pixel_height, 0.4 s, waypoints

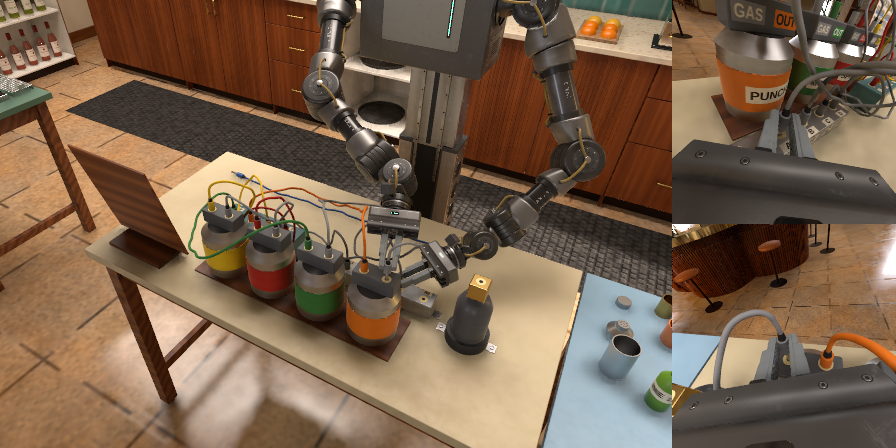R 111 705 733, -17 42 -89, -98 0 19, 15. L 168 857 835, -91 28 -30, -32 0 95, 16. Base. Camera 935, 0 63 77, 100 0 0

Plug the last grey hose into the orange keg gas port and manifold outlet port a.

R387262231500500500486 L403279075504500489490 B500500500
